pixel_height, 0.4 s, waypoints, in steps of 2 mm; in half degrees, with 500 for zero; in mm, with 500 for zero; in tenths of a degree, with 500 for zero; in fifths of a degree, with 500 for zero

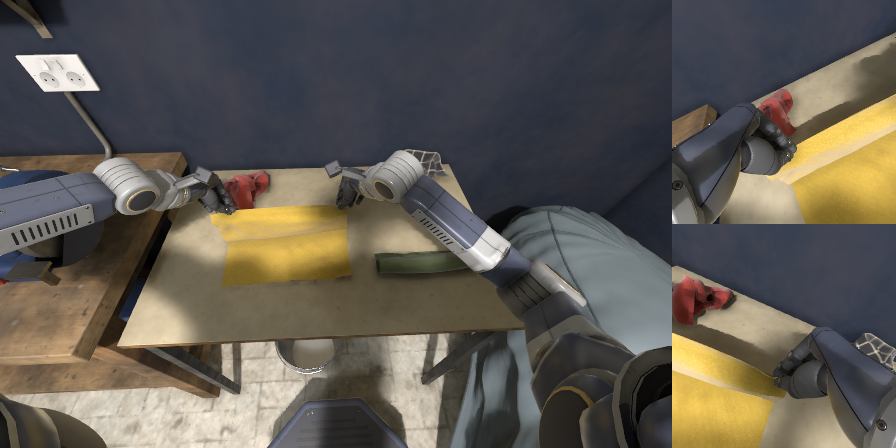R 13 481 473, -34 94 3, -6 -6 100, 0, tips 13 40 125, 20 49 125, 4 49 126, -13 47 121, -28 49 109. L -258 468 437, 27 96 7, 6 5 -100, 0, tips 15 -44 123, 23 -48 125, 4 -48 127, -13 -47 122, -28 -49 109. Base. Head -3 50. Camera 1402, 0 77 64, 100 0 0

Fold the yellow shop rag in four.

R342222446520501499500t504524490i500487495m500493496l500500500 L227230452519499504500t502482492i496511496m501507496l500500500 B500500500
